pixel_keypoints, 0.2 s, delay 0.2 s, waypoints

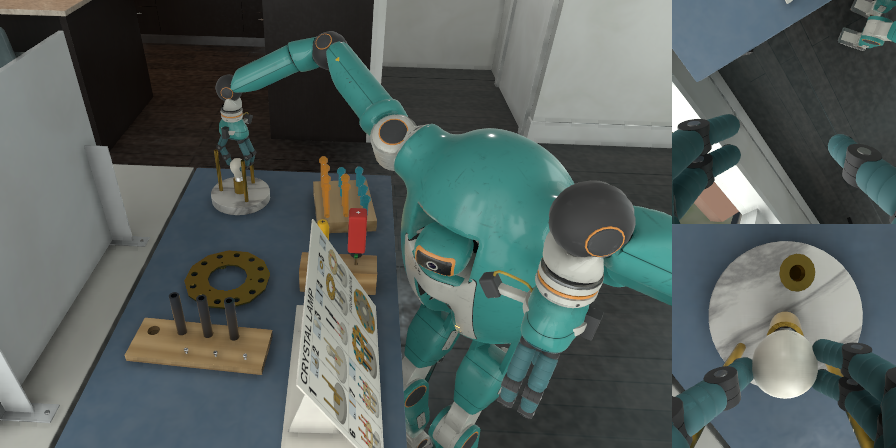R -296 -182 1573, -2 80 60, 90 29 -34, 37, tips 0 -28 145, 12 27 146, -12 26 146. L 231 184 627, -2 80 60, 58 -48 66, 60, tips 0 39 145, 12 -38 146, -12 -38 146. Base. Camera 933, 2 -80 -60

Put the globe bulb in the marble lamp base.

R396354499392404500410411498t500497500i500503500m500503500 L717623500702695502679767498t500500500i500499500m500499500 B500500500
